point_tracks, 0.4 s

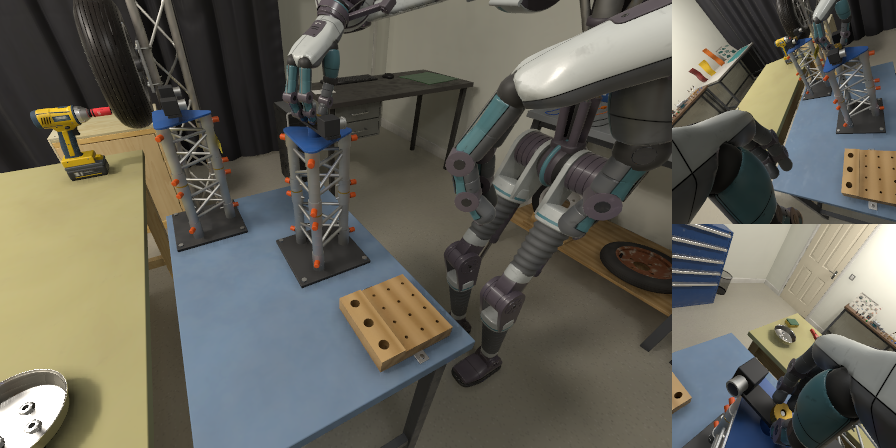R -42 -232 639, -1 82 57, -69 40 -60, 19, tips 20 38 154, 34 77 154, 9 78 154. L 167 -15 267, 1 80 60, 91 24 -33, 48, tips 21 -24 153, 34 -92 155, 10 -93 155. Base. Camera 1283, -1 -80 -60
0: (312.9, 43.8, 0.572)
1: (321.1, 109.0, 0.651)
2: (307.5, 112.4, 0.628)
3: (0.020, 0.038, 0.154)
4: (0.034, 0.077, 0.154)
5: (0.009, 0.078, 0.154)
10: (599.6, 46.6, 0.195)
11: (575.8, 214.9, 0.255)
12: (486.8, 197.2, 0.278)
13: (0.021, -0.024, 0.153)
14: (0.034, -0.092, 0.155)
15: (0.010, -0.093, 0.155)
base: (0.000, 0.000, 0.000)

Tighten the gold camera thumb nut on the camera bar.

0: (313.4, 43.9, 0.569)
1: (318.8, 110.3, 0.642)
2: (307.7, 110.9, 0.636)
3: (0.023, 0.052, 0.151)
4: (0.033, 0.072, 0.153)
5: (0.009, 0.071, 0.152)
10: (598.6, 48.3, 0.195)
11: (575.4, 216.1, 0.255)
12: (485.9, 198.2, 0.278)
